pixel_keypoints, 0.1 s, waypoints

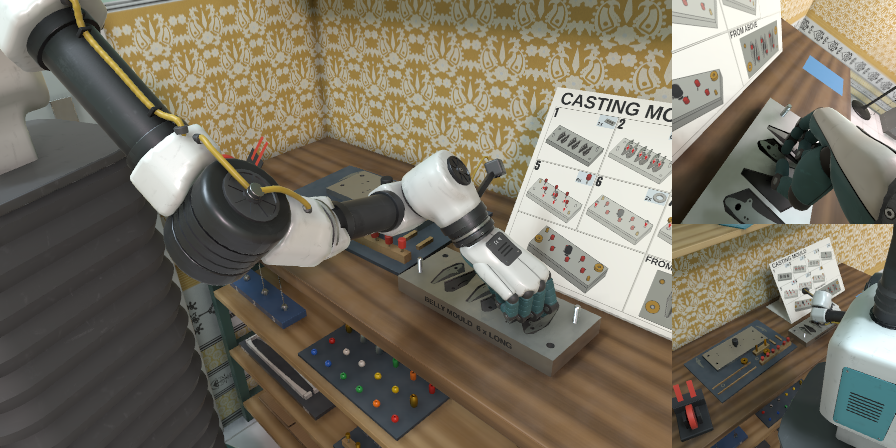R 260 125 747, 23 81 55, 67 28 -69, 1, tips 18 34 106, 18 57 109, 7 44 68, -10 41 60, -22 40 55. Base. Camera 522, -10 -87 -48

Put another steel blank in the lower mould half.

R679533500674626503692638496t500495501i500505500m500500500r500500500l501500499 B500500500
